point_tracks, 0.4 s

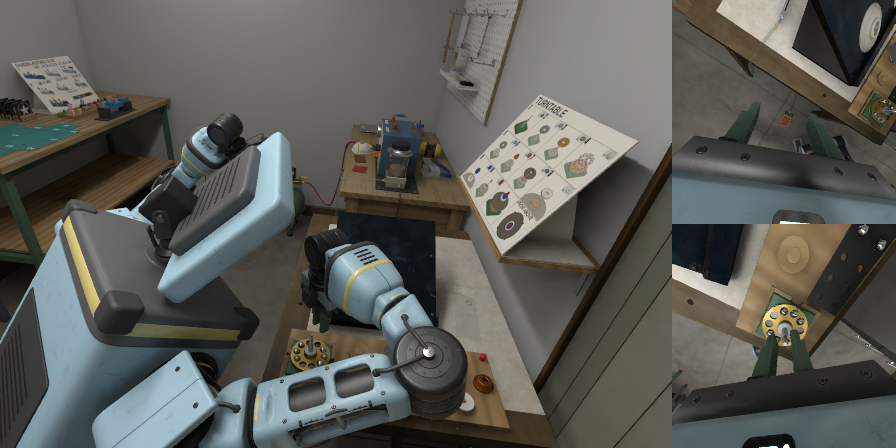R -35 227 824, -8 86 51, 58 46 -68, 19. L -215 -87 1044, 34 75 56, 25 51 -83, 65. Base. Camera 756, 8 -86 -51
0: (323.0, 281.5, 0.763)
1: (315.1, 316.6, 0.837)
2: (324.3, 327.5, 0.811)
10: (241.0, 158.0, 0.977)
11: (262.3, 199.8, 1.009)
12: (260.1, 187.0, 1.079)
base: (0.000, 0.000, 0.000)

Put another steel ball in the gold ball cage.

0: (365.1, 295.0, 0.740)
1: (354.7, 328.1, 0.819)
2: (362.0, 343.3, 0.783)
10: (241.1, 158.0, 0.977)
11: (262.3, 199.8, 1.009)
12: (260.2, 187.1, 1.079)
